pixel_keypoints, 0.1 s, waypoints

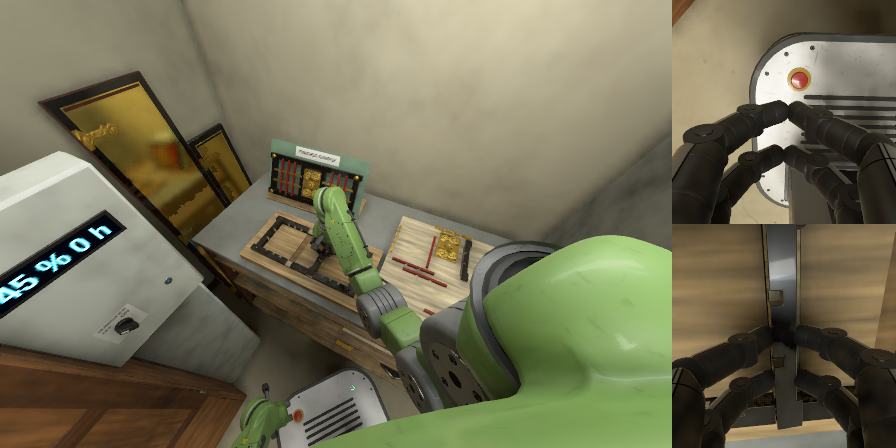R -38 93 821, -9 62 78, -89 -40 22, 11, tips 18 -13 146, 18 14 146, -18 14 146, -18 -13 146. L -194 659 766, 0 64 77, 92 -29 24, 0, tips 18 9 146, 18 -4 146, -18 -6 146, -18 7 146. Base. Head -22 50. Camera 1502, 0 -64 -77

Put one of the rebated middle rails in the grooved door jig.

R493509505492539509487534505t500528485i500459471m500462476r500535480 L435787500t500498499i500503498m500504499r500496499 B500500500 E504500
